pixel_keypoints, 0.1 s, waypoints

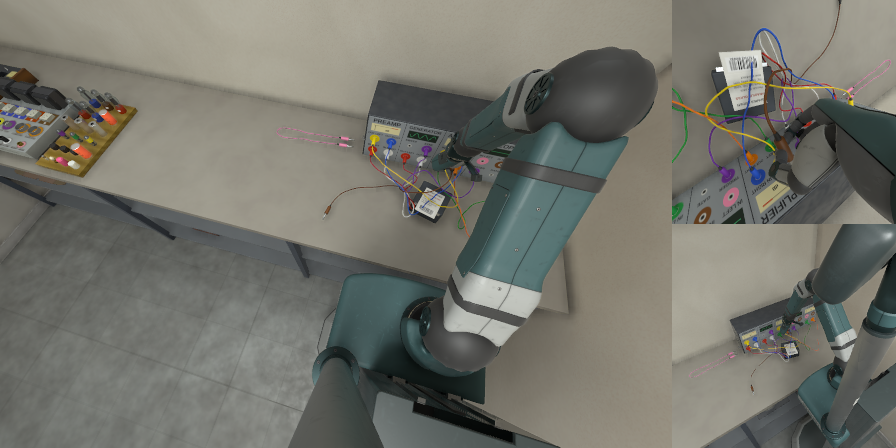R 392 -194 841, 70 -6 71, -71 4 70, 2, tips 17 34 106, 19 58 108, 7 45 63. Base. Camera 1756, 0 -41 -91

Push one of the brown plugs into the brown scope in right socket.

R617412509633418510629419502t502517490i502484491m500500500 B500500500
